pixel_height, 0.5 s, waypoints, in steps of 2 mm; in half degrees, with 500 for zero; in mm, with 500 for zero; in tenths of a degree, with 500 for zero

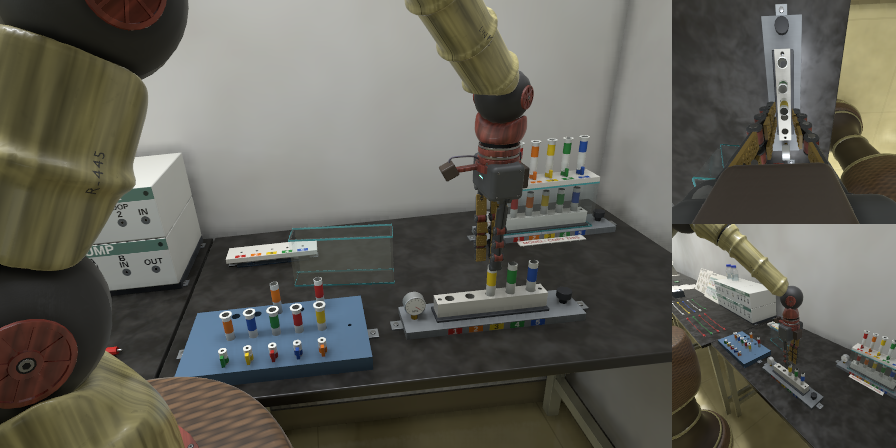R 241 416 704, 0 100 1, 7 1 -100, 26. Base. Camera 1352, -4 43 90, 100 9 0

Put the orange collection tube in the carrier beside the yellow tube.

R444246478500500500504 B500500500
